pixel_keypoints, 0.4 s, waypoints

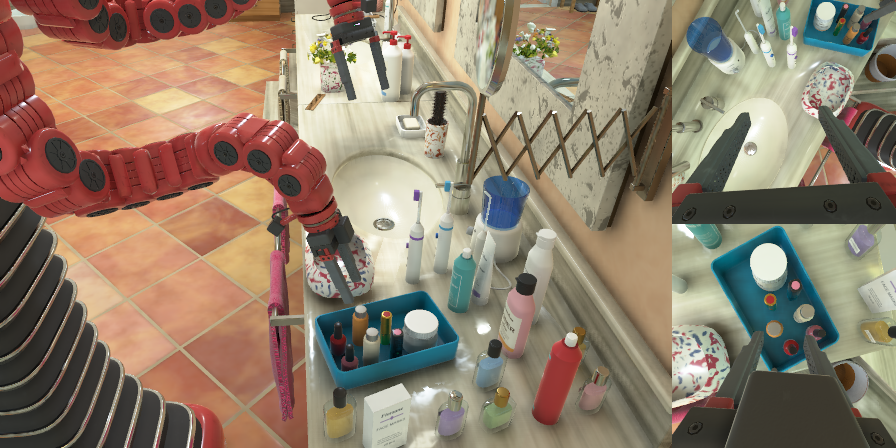R 27 109 951, 36 81 46, -26 56 -79, 47. L 67 -282 1124, 28 93 24, -79 37 -49, 80. Camera 787, 0 -82 -57

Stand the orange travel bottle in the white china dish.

R480513535512576528503610530 L515211501512306501548289501
